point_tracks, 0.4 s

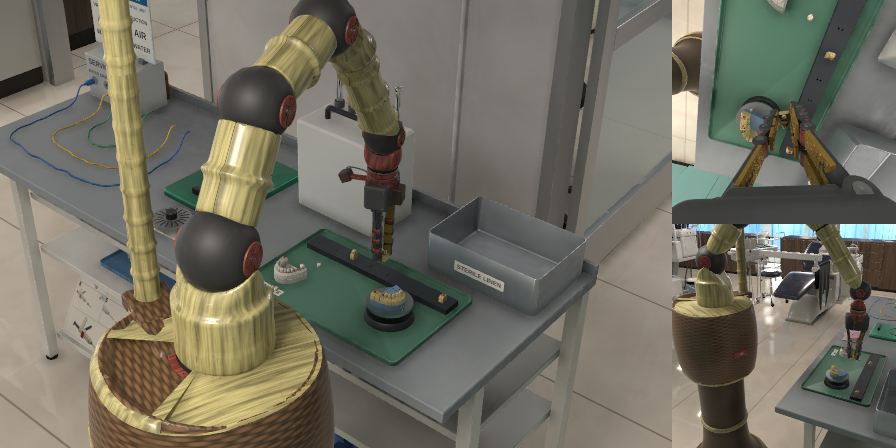R 94 54 2185, -1 84 54, 34 -51 79, 18. Base. Camera 1355, 0 -84 -54
0: (380.4, 200.3, 2.120)
1: (376.0, 252.8, 2.170)
2: (381.3, 243.5, 2.200)
base: (0.000, 0.000, 0.000)

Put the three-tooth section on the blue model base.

0: (396.3, 212.5, 2.080)
1: (388.4, 262.9, 2.139)
2: (400.8, 259.1, 2.150)
